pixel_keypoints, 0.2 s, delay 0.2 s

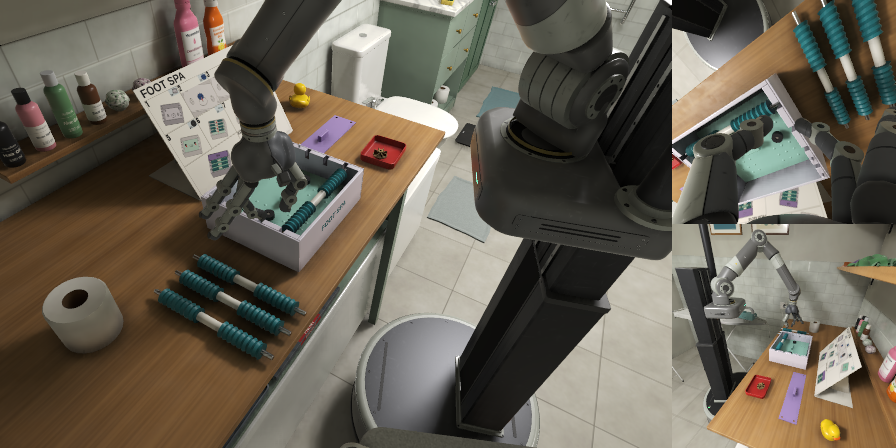R -128 -34 835, 1 70 72, -90 33 -30, 28, tips 0 -27 176, 30 124 158, 0 25 178, -30 125 157. Base. Camera 731, 6 -72 -69

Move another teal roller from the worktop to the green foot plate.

R408461493420521497402543472t500500500i500502498m500500500r500500500 B500500500
